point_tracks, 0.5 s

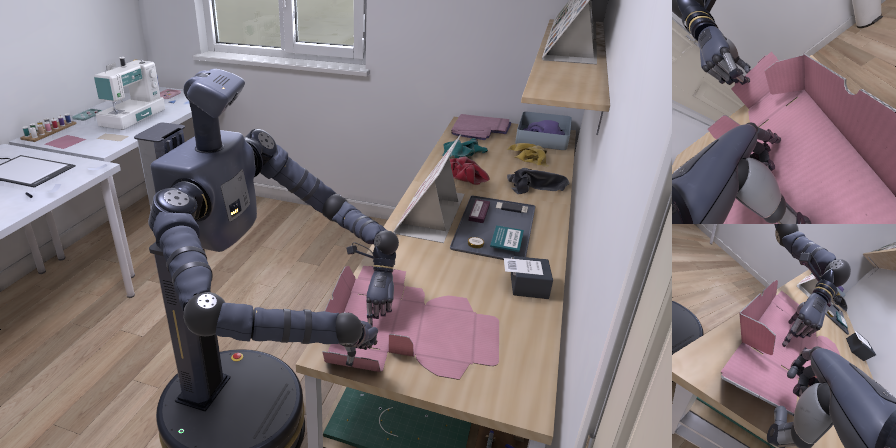R 50 336 1465, 4 82 57, 32 -55 77, 25, tips 16 20 105, 16 77 107, 6 44 74, -10 40 66, -21 39 60. L 113 274 1679, 2 87 50, 23 -49 84, 74, tips 15 13 121, 15 -107 123, 6 -44 75, -10 -40 66, -21 -39 60. Base. Camera 1085, -1 -87 -50
0: (353.3, 319.1, 1.397)
1: (351.6, 359.0, 1.448)
2: (356.7, 346.3, 1.483)
3: (0.016, 0.020, 0.105)
4: (0.016, 0.077, 0.107)
5: (0.006, 0.044, 0.074)
6: (-0.010, 0.040, 0.066)
7: (-0.021, 0.039, 0.060)
10: (373.8, 282.0, 1.620)
11: (375.7, 305.4, 1.719)
12: (370.3, 325.0, 1.640)
13: (0.015, 0.013, 0.121)
14: (0.015, -0.107, 0.123)
15: (0.006, -0.044, 0.075)
16: (-0.010, -0.040, 0.066)
17: (-0.021, -0.039, 0.060)
base: (0.000, 0.000, 0.000)

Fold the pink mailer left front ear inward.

0: (351.4, 315.7, 1.371)
1: (349.3, 357.6, 1.418)
2: (354.8, 344.1, 1.456)
3: (0.016, 0.018, 0.106)
4: (0.016, 0.077, 0.108)
5: (0.006, 0.043, 0.074)
6: (-0.010, 0.040, 0.067)
10: (375.1, 270.2, 1.606)
11: (375.6, 294.6, 1.705)
12: (372.3, 313.5, 1.627)
13: (0.015, 0.012, 0.123)
14: (0.016, -0.105, 0.124)
